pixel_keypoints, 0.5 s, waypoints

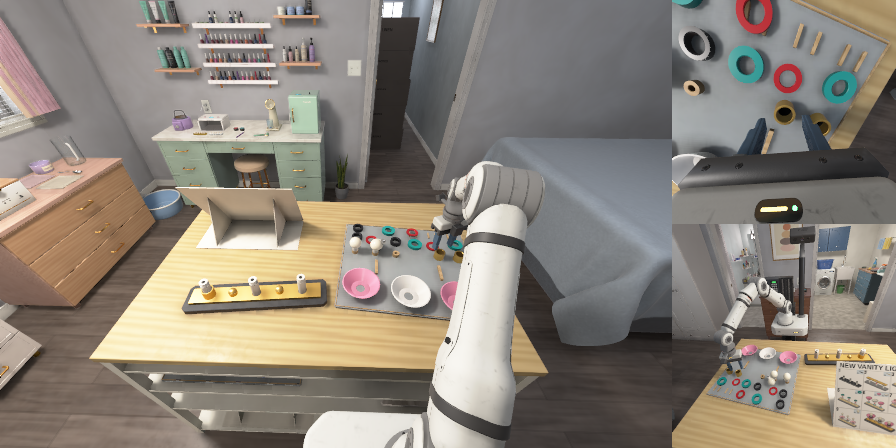R 382 73 893, 0 78 63, 96 -18 22, 51. Base. Camera 1514, 0 -78 -63

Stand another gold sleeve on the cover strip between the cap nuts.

R611505534 B500500500
